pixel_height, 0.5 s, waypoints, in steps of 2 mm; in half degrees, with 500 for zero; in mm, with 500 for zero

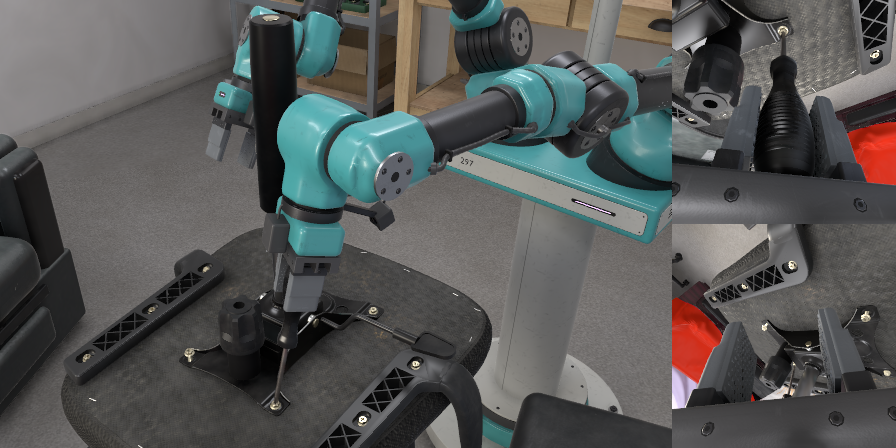R -166 477 973, -33 88 -35, 73 47 49, 49. L -47 491 638, -19 97 -15, 33 -8 -94, 34. Camera 1450, 0 53 85, 100 0 0

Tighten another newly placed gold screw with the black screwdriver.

R230154486 L294292478481601485467
